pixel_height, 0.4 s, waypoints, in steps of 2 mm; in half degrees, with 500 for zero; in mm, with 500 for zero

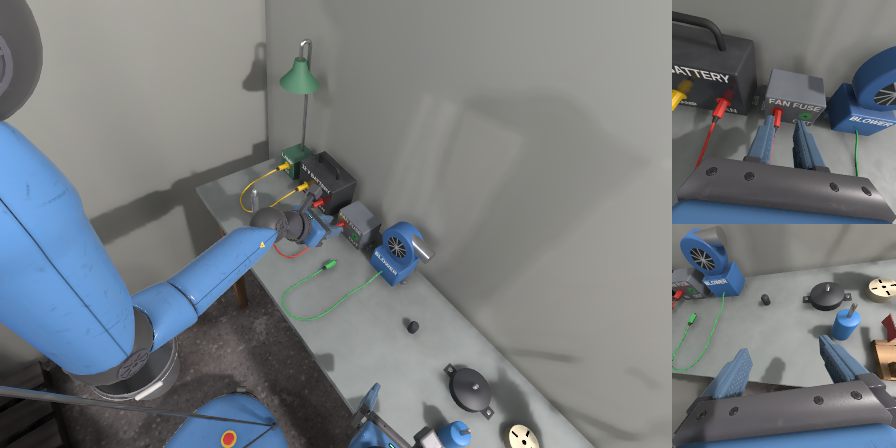R 194 624 94, 45 64 63, 78 6 -62, 94. L 81 653 518, 64 57 51, 63 0 -78, 29. Camera 1554, 11 77 62, 99 -14 0

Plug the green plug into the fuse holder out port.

R396413465500500500500 L315265433500499500500
